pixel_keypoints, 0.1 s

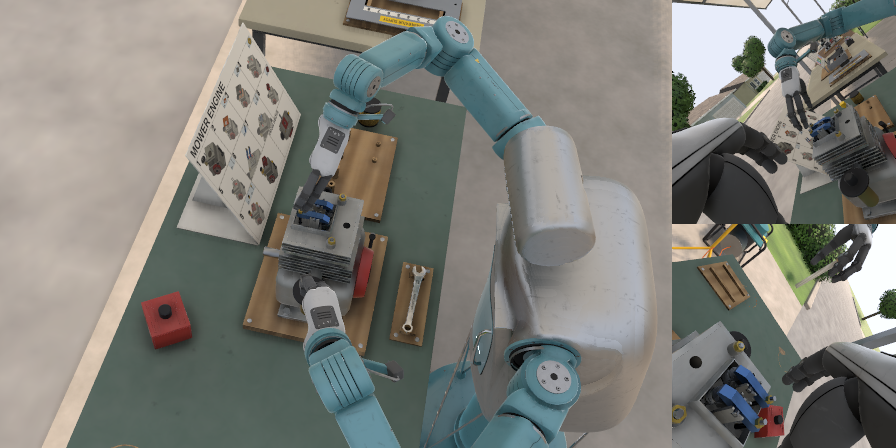R -45 -75 1414, -37 51 78, -25 75 -61, 96, tips 15 -8 124, 21 101 125, 4 104 125. L -29 152 1176, -16 27 95, 19 95 -24, 82, tips 15 2 125, 21 -96 126, 4 -96 125. Base. Camera 2169, 9 -58 -81

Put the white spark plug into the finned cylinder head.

R503364514489396509470443521t500513500i500488500m500488500 L492622500t500500500i500500500m500499500
